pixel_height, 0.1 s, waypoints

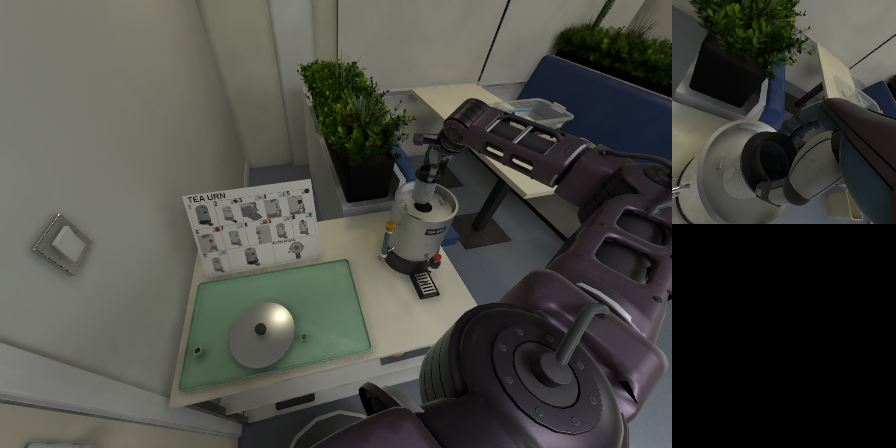R 243 396 545, -1 100 -1, 19 1 98, 47, tips 13 9 104, 21 69 105, 6 69 105, -9 35 47, -18 35 43. Base. Head -37 48. Camera 809, 0 74 67, 100 0 0

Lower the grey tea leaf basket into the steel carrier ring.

R436167400501512499486t501516498i498492499m500491498r501499501l501499500 B500500500 E501500
